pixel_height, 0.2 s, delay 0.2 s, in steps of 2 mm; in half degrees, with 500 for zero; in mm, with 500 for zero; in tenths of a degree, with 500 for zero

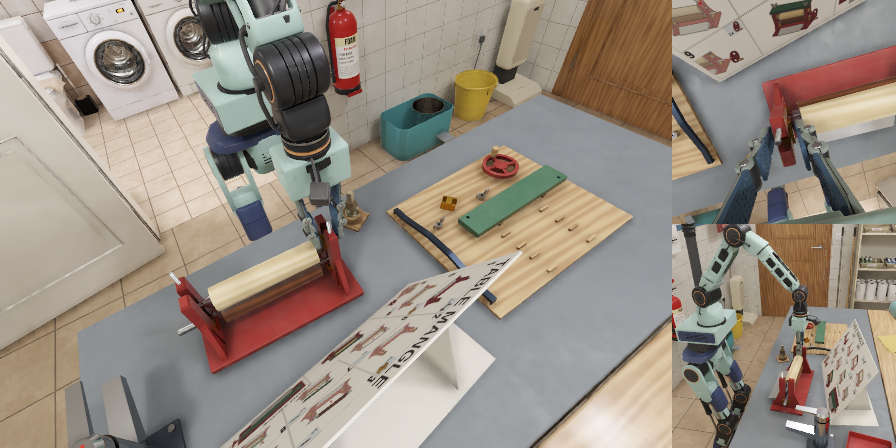R -66 438 367, 0 100 0, -89 0 -46, 31. Base. Camera 1407, -8 75 66, 99 11 0

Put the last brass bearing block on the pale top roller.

R321207515500499500500 B500500500
